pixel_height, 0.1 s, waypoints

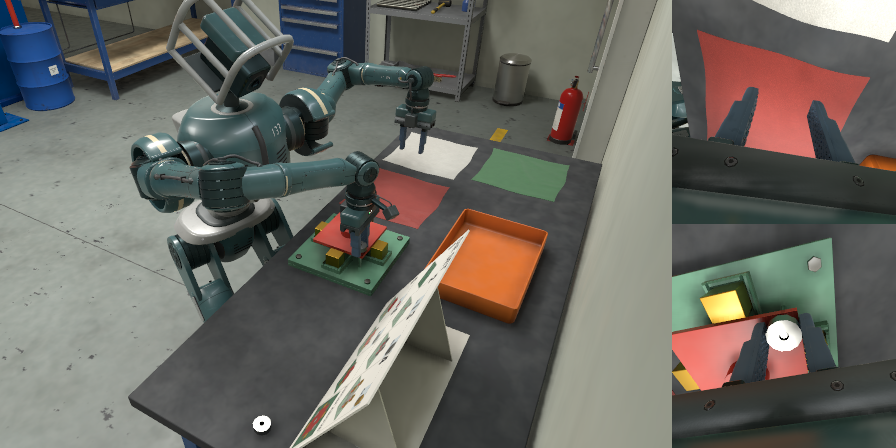R 53 738 932, 1 100 -2, -48 -1 -88, 31. L 226 707 1378, -4 100 -7, 87 0 -49, 50. Base. Camera 819, 0 58 81, 100 1 0

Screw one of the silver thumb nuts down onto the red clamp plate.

R359246081500520500497 L411146112500499500500 B500500500
